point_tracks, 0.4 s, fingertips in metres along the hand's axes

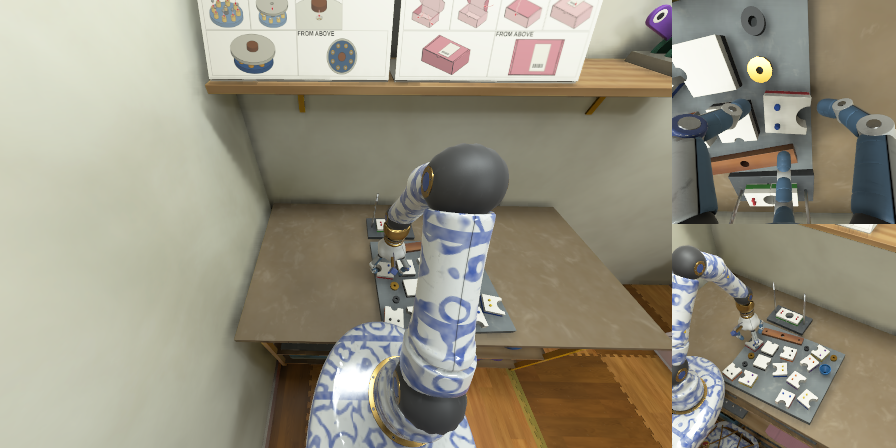R 183 147 799, 5 66 75, -81 -42 42, 80, tips 0 -48 146, 42 24 147, -42 24 146. Base. Camera 776, 0 -66 -75
0: (391.2, 244.4, 0.709)
1: (399.4, 271.3, 0.779)
2: (374.1, 257.3, 0.820)
3 thumb: (0.000, -0.048, 0.146)
4 index: (0.042, 0.024, 0.147)
5 middle: (-0.042, 0.024, 0.146)
base: (0.000, 0.000, 0.000)

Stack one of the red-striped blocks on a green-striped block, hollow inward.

0: (389.0, 249.0, 0.731)
1: (397.2, 274.9, 0.800)
2: (372.6, 260.8, 0.842)
3 thumb: (0.000, -0.049, 0.146)
4 index: (0.042, 0.025, 0.146)
